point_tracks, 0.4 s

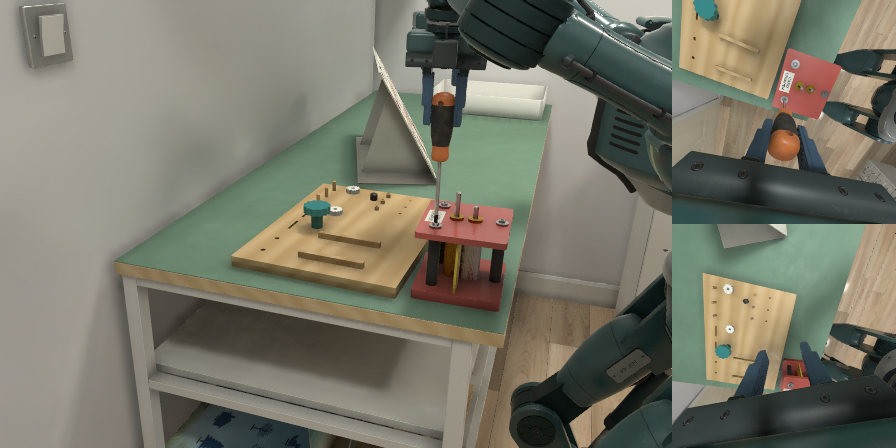R 198 -274 1225, -1 92 39, 100 -2 6, 44. L 156 -157 948, -1 92 39, 97 10 -22, 32. Base. Camera 1310, 1 -92 -39
0: (444.2, 11.7, 1.179)
1: (422.8, 78.4, 1.223)
2: (456.5, 78.2, 1.227)
10: (447.7, 30.9, 0.902)
11: (459.7, 117.1, 0.943)
12: (423.7, 114.9, 0.954)
base: (0.000, 0.000, 0.000)

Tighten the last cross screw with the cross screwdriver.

0: (444.2, 11.8, 1.179)
1: (422.8, 78.5, 1.224)
2: (456.5, 78.3, 1.227)
10: (449.9, 23.8, 0.905)
11: (449.5, 108.7, 0.953)
12: (436.5, 109.1, 0.949)
